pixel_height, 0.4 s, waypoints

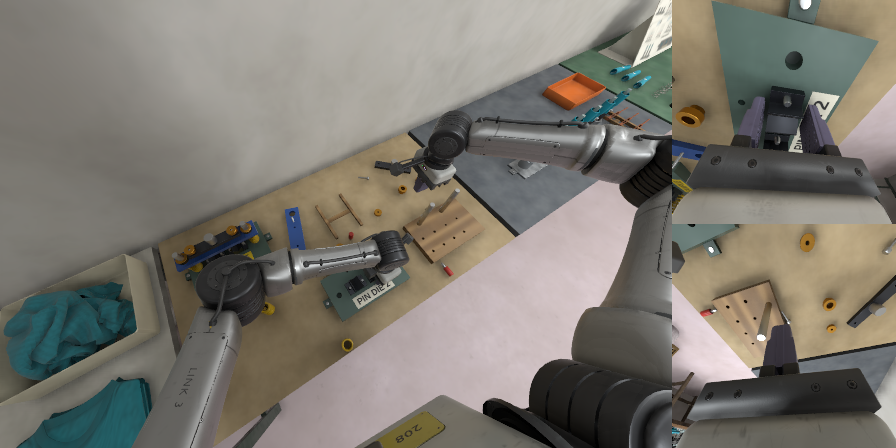R 239 504 383, 0 100 0, -41 0 91, 0. L 120 652 181, 0 100 0, 51 0 -86, 46. Base. Head -24 62. Camera 700, 0 89 46, 100 0 0

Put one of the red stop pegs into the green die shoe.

R421185195500499500500 L376266079500500500498 B500500500
